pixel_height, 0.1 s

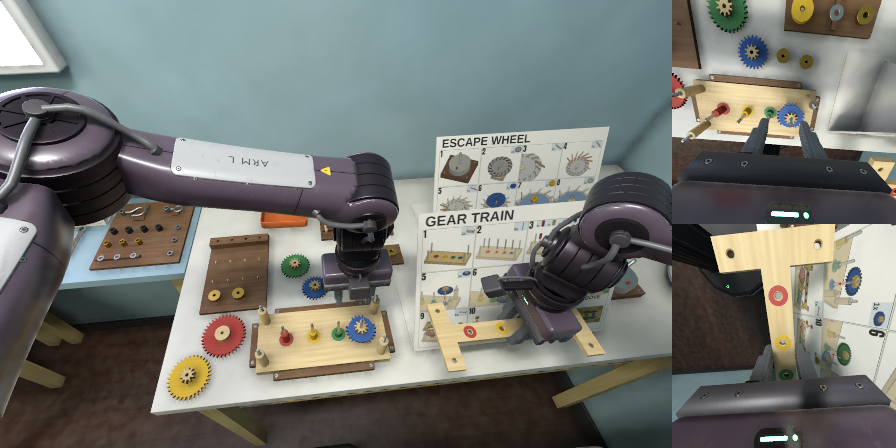R 303 523 217, 0 100 -1, -11 1 99, 29. L 32 534 280, 0 100 0, 99 0 10, 44. Base. Head -6 49. Camera 667, 0 75 66, 100 0 0

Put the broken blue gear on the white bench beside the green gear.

R510327143500500500490 L361312108500500500500 B500500500
